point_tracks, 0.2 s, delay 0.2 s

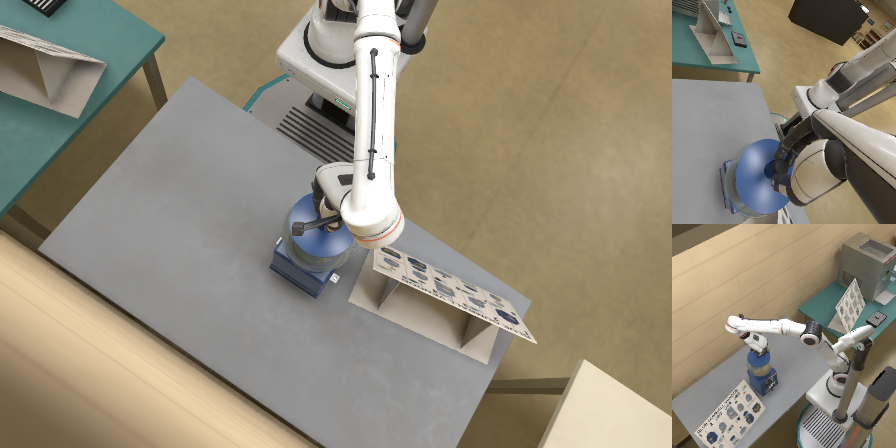R -18 -17 1159, -13 44 89, -17 -89 42, 21, tips 20 45 176, 34 87 177, 8 87 177, -14 61 80, -31 59 72. Base. Camera 2263, 14 -28 -95
0: (333.5, 185.4, 1.053)
1: (327.7, 223.4, 1.151)
2: (324.6, 205.7, 1.168)
3: (0.020, 0.045, 0.176)
4: (0.034, 0.087, 0.177)
5: (0.008, 0.087, 0.177)
6: (-0.014, 0.061, 0.080)
7: (-0.031, 0.059, 0.072)
base: (0.000, 0.000, 0.000)

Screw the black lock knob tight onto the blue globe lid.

0: (340.7, 186.3, 1.053)
1: (323.2, 217.7, 1.153)
2: (329.9, 208.9, 1.165)
3: (0.026, 0.073, 0.166)
4: (0.032, 0.075, 0.173)
5: (0.008, 0.077, 0.173)
6: (-0.015, 0.061, 0.080)
7: (-0.030, 0.059, 0.072)
